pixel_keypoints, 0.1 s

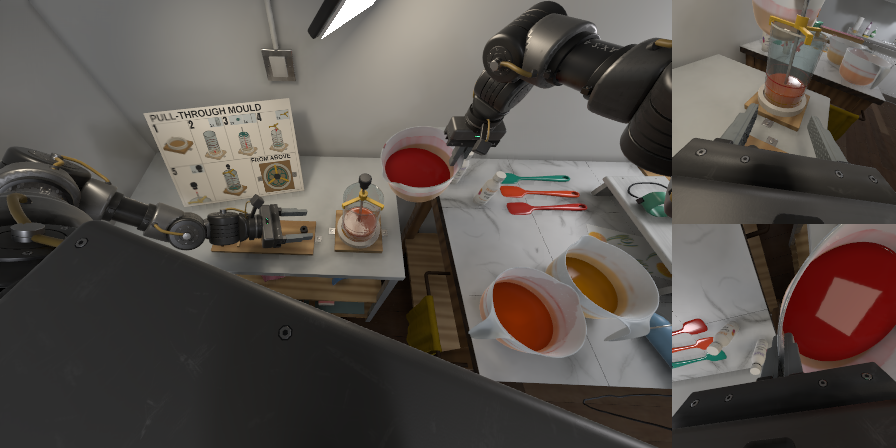R 313 -166 637, 2 44 90, -100 -3 3, 4. L -86 1 687, 92 -4 39, 25 83 -49, 70. Base. Head 21 59. Camera 704, 0 -51 -86

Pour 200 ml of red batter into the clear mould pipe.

R641345472619400480613401479 L425502500472519499466480499 B500500500 E500499
